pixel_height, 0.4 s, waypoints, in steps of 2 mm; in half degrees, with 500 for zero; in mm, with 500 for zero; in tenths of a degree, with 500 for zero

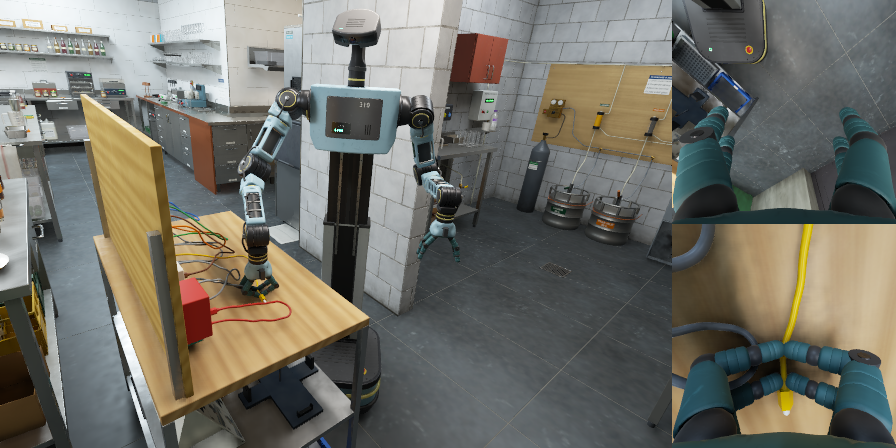R -216 697 1013, -1 100 2, 89 0 46, 0, tips 19 -7 109, 19 7 108, -19 9 109, -19 -8 108. L 398 587 1156, 0 100 0, 100 0 -7, 112, tips 19 66 131, 19 -66 131, -19 -66 131, -19 66 131. Base. Camera 1540, 2 39 92, 100 -5 0

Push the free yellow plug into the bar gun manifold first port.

R252252502499502499501t500514486i500480479m500479479r500521479 L437254476500500500500t500500500r500500500 B500500500
